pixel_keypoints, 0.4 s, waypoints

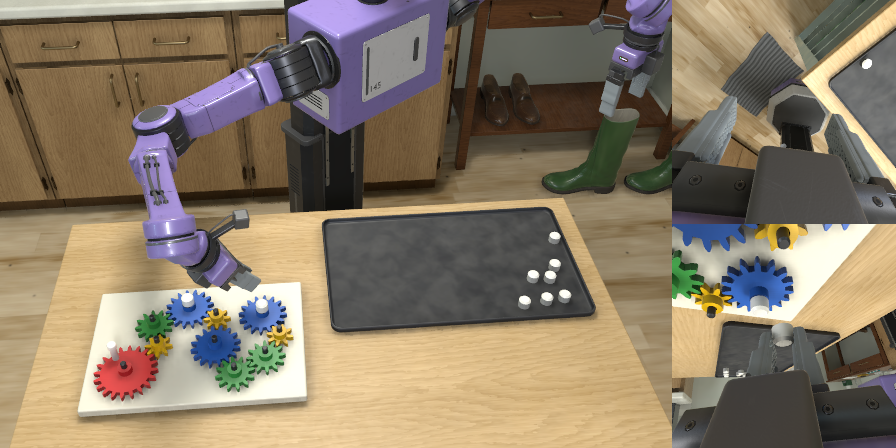R -158 96 1262, 46 37 81, -60 -54 59, 21. L 570 -249 1416, 1 73 68, -75 45 -48, 94. Base. Camera 1912, -1 -73 -68

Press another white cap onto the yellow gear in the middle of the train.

R334578499380615504375605494 L800231500 B500500500
